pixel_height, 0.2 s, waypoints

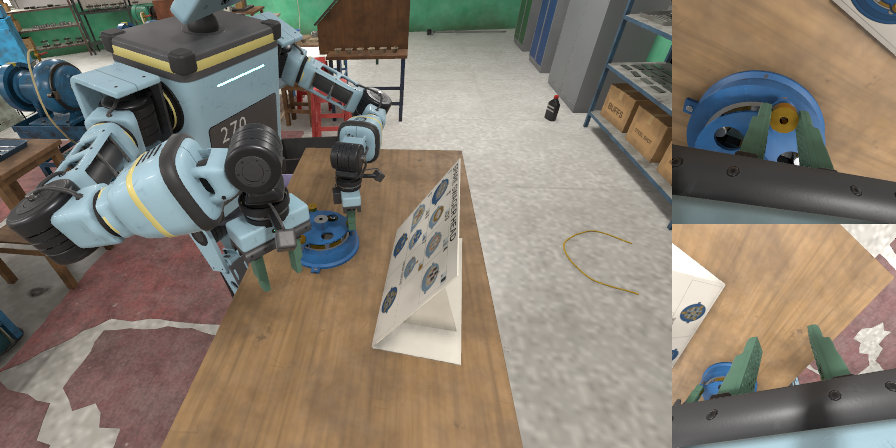R -117 430 427, 0 100 0, -78 0 -63, 50. L 2 656 841, 1 100 0, 8 0 -100, 27. Base. Camera 745, -4 62 79, 100 6 0

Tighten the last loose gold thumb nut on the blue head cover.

R280272315 L350221088500557500473 B500500500
